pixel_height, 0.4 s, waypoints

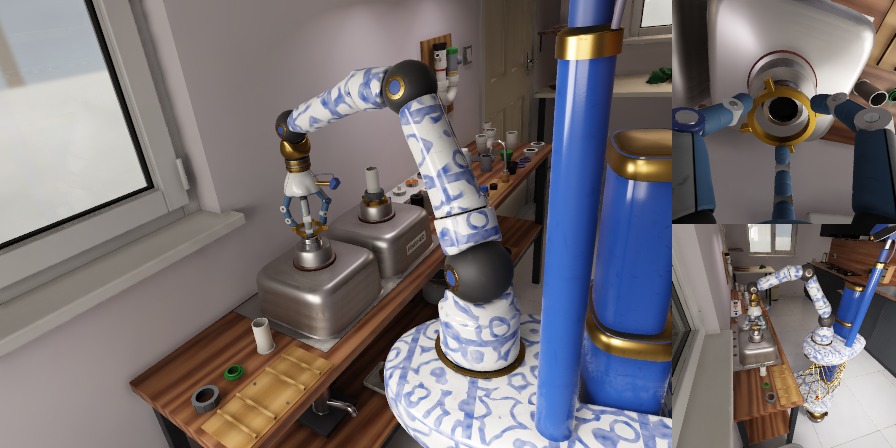R -136 465 1014, -1 100 -1, -81 -1 -59, 64, tips 0 -42 146, 33 18 146, -35 19 146. Base. Camera 688, -6 42 91, 99 14 0

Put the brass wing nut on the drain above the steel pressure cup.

R308227216500500500485t500509499i486493496m514493496 B500500500
